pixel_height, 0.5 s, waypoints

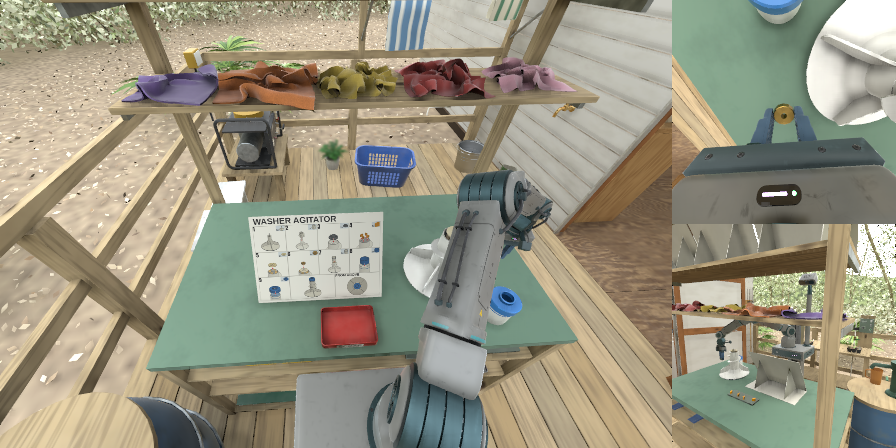R 554 711 553, -1 100 1, -99 -1 17, 29. Base. Camera 823, 0 71 70, 100 0 0

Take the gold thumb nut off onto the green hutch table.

R491266033499574500471 B500500500
